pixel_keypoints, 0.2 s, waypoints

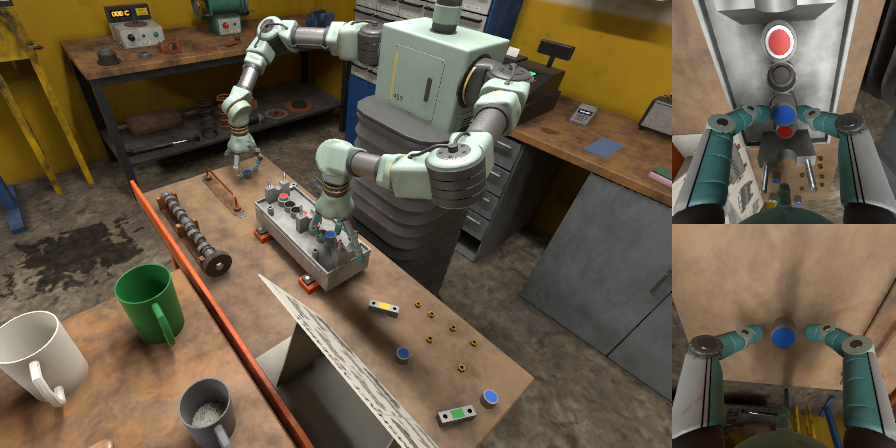R -338 -201 1363, -5 76 65, -96 15 -25, 106, tips 0 -35 147, 31 17 147, -98 56 127. L -6 33 960, -4 75 66, 41 -59 69, 91, tips 0 24 146, 21 -13 147, -97 -56 127. Base. Camera 780, 5 -76 -65

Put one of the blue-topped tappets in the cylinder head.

R405374500427415501389421499t500499500i499500500m500500500 L498465503505503496487537510t500496499i496505498m500500500 B500500500
